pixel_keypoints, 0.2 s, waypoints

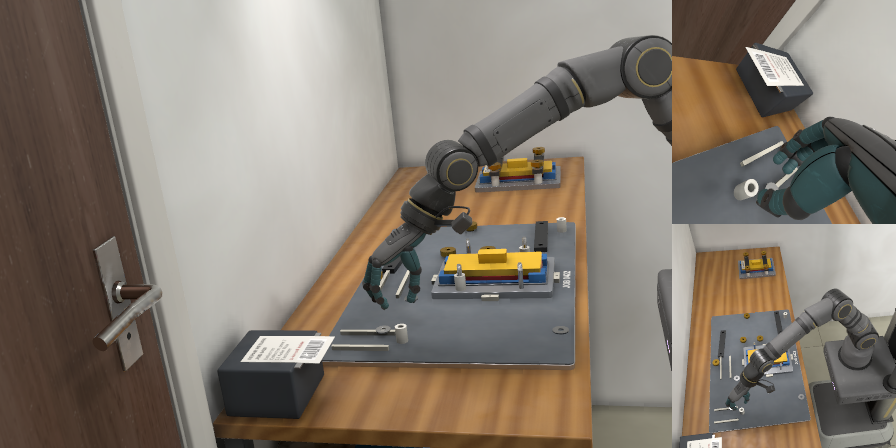R 92 112 1207, 14 94 31, -98 17 -6, 28, tips 13 19 104, 18 60 105, 3 60 105. Base. Camera 1338, -14 -94 -31

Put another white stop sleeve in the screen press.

R551501501574609501546616501t500500500i500500500m500500500 B500500500
